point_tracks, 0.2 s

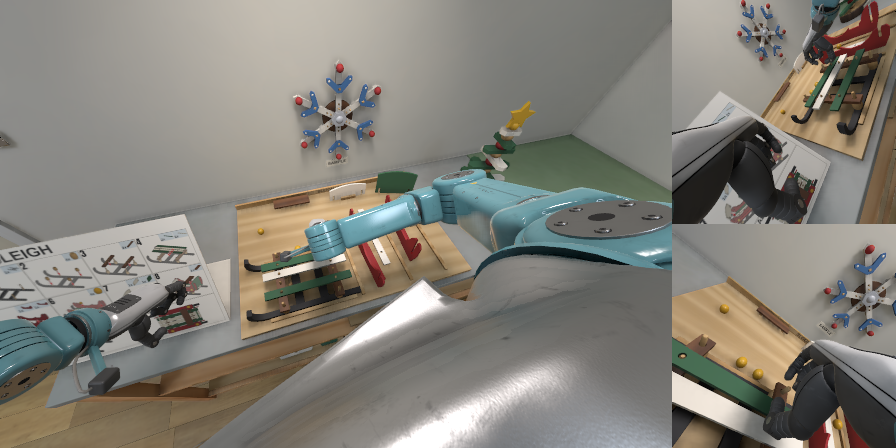R -50 67 652, -2 60 80, -10 -80 60, 18, tips 17 24 107, 17 70 108, 6 43 74. L -337 194 466, 1 62 79, -18 78 -60, 27, tips 16 -18 107, 16 -76 108, 6 -43 74. Base. Head -35 52. Camera 653, 0 -62 -79
0: (315.7, 220.7, 0.557)
1: (318.0, 251.5, 0.641)
2: (317.3, 240.5, 0.664)
3: (0.017, 0.024, 0.107)
4: (0.017, 0.070, 0.108)
5: (0.006, 0.043, 0.074)
10: (131.1, 295.8, 0.371)
11: (165.8, 328.5, 0.452)
12: (179.7, 305.2, 0.480)
13: (0.016, -0.018, 0.107)
14: (0.016, -0.076, 0.108)
15: (0.006, -0.043, 0.074)
base: (0.000, 0.000, 0.000)
head: (-0.608, 0.907)

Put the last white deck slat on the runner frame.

0: (323.1, 213.1, 0.560)
1: (323.6, 245.0, 0.643)
2: (324.8, 234.2, 0.666)
5: (0.006, 0.044, 0.073)
10: (131.0, 295.7, 0.371)
11: (165.8, 328.4, 0.452)
12: (179.7, 305.2, 0.480)
14: (0.016, -0.077, 0.108)
